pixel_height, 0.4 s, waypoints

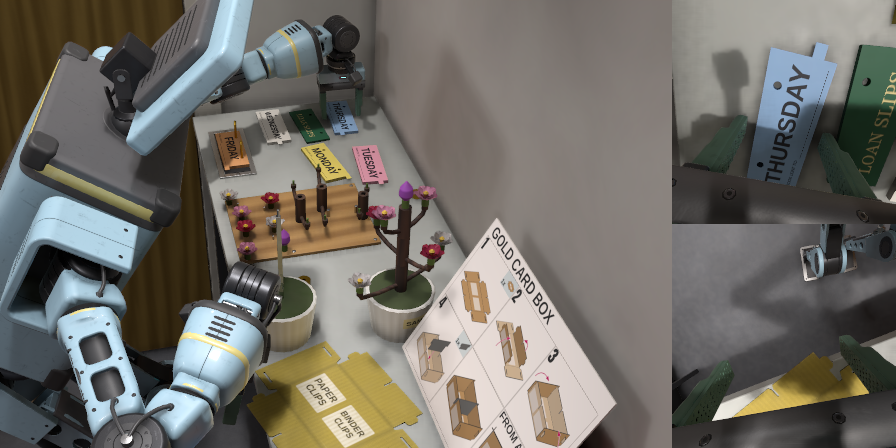R -162 1104 1043, -20 98 -1, -6 0 100, 110. L 17 1162 2023, 1 100 0, -98 1 -18, 74. Base. Camera 1183, 0 60 80, 100 0 0

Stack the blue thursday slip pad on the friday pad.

R230387079 L340113014 B500500500
